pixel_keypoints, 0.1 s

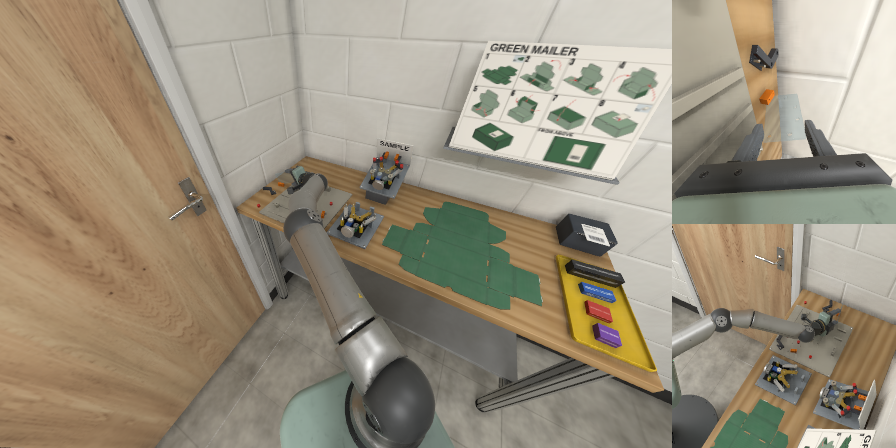R -210 -218 1050, -62 -26 74, -35 -76 -56, 58. Base. Head -21 44. Camera 626, 0 -72 -69

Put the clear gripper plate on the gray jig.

R466437488456441487450422495 E501500
